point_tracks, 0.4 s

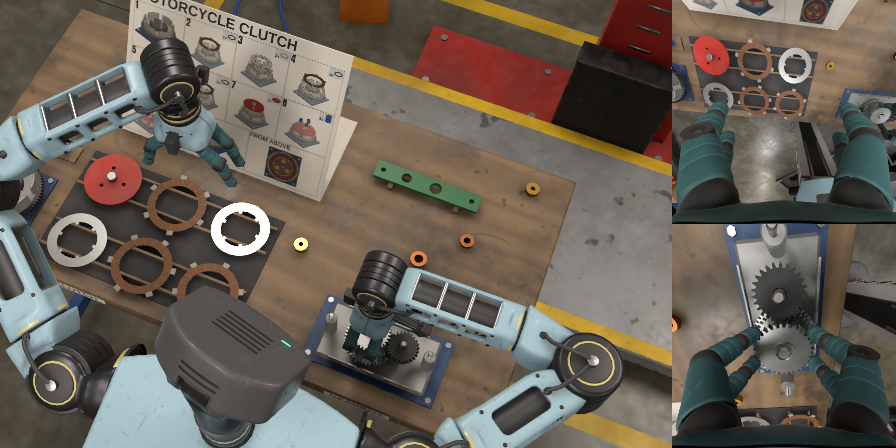R 61 178 1456, -1 44 90, -44 80 -40, 47, tips 19 -31 130, 19 32 131, -19 35 131, -19 -35 131. L -217 -99 1338, -1 44 90, 96 26 -12, 112, tips 19 66 131, 19 -66 131, -19 -66 131, -19 66 131. Base. Camera 1466, 1 -44 -90
0: (375.4, 304.6, 1.348)
1: (380.1, 313.6, 1.469)
2: (362.9, 347.8, 1.442)
3: (0.019, -0.031, 0.130)
4: (0.019, 0.032, 0.131)
5: (-0.019, 0.035, 0.131)
6: (-0.019, -0.035, 0.131)
10: (180.8, 114.7, 1.230)
11: (233.2, 169.2, 1.330)
12: (152.0, 147.3, 1.346)
13: (0.019, 0.066, 0.131)
14: (0.019, -0.066, 0.131)
15: (-0.019, -0.066, 0.131)
16: (-0.019, 0.066, 0.131)
base: (0.000, 0.000, 0.000)

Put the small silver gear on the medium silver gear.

0: (374.7, 308.4, 1.362)
1: (377.5, 320.7, 1.480)
2: (364.3, 346.9, 1.459)
3: (0.018, -0.014, 0.126)
4: (0.021, 0.000, 0.121)
5: (-0.017, 0.001, 0.120)
6: (-0.017, -0.001, 0.120)
10: (180.5, 114.8, 1.230)
11: (233.0, 169.3, 1.330)
12: (151.8, 147.4, 1.346)
